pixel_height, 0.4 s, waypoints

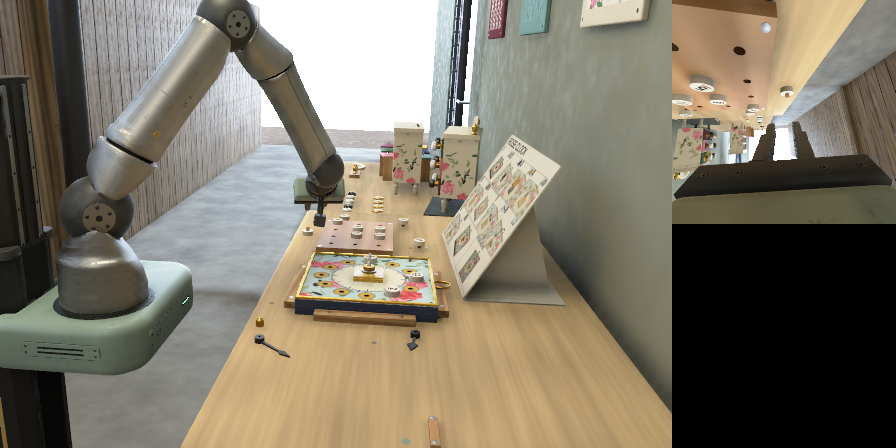R -42 361 1416, -12 56 82, -99 -1 -14, 23. Base. Camera 453, 1 28 96, 100 -3 0

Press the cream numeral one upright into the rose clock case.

R308219044511500501498 B500500500
